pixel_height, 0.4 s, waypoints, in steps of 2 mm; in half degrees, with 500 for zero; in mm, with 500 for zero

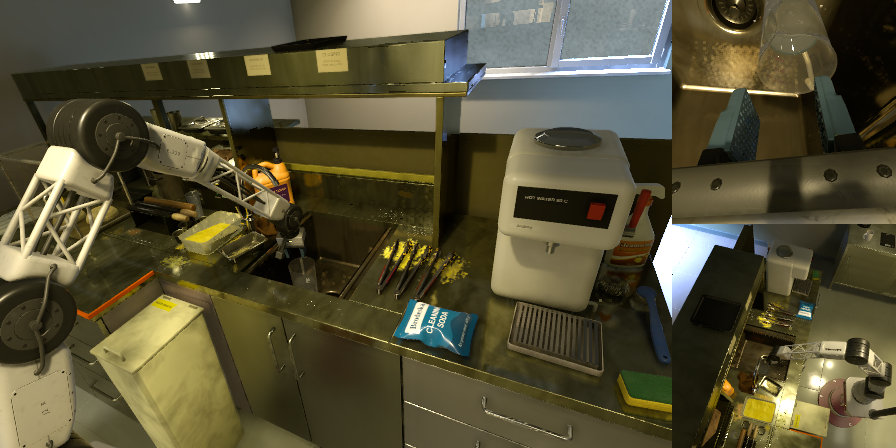R -231 747 1132, 3 97 22, -99 0 12, 47. Camera 1620, -5 49 87, 99 11 0

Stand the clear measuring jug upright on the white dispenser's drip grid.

R301264402490485501500
